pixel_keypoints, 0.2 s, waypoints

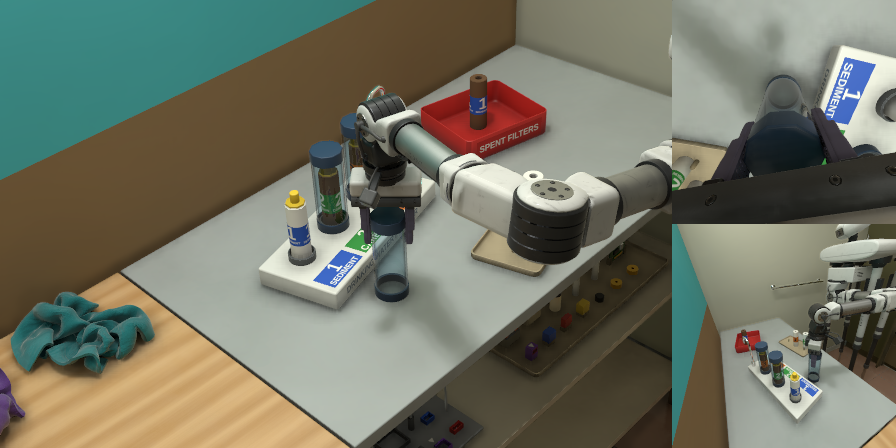R 87 18 1623, 7 80 59, -99 0 12, 58. Base. Camera 1949, -8 -80 -59

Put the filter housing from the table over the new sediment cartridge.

R548423499572513500531513499 B500500500
